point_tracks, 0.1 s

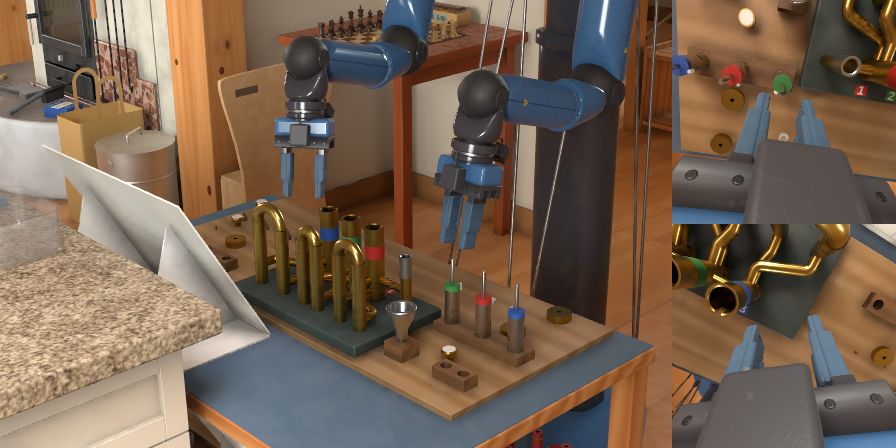R -55 -58 1909, -3 99 14, -98 -6 20, 45. L 188 22 1721, -15 97 21, -66 -26 71, 28. Base. Camera 829, -3 -93 -37
0: (304.2, 118.7, 1.892)
1: (321.2, 190.0, 1.902)
2: (284.1, 188.1, 1.915)
10: (470.3, 160.9, 1.695)
11: (445.4, 232.9, 1.738)
12: (468.5, 241.2, 1.704)
base: (0.000, 0.000, 0.000)

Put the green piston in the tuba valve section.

0: (281.4, 125.7, 1.932)
1: (304.5, 193.9, 1.954)
2: (261.4, 193.9, 1.959)
10: (470.6, 161.1, 1.695)
11: (445.6, 233.0, 1.738)
12: (468.7, 241.4, 1.703)
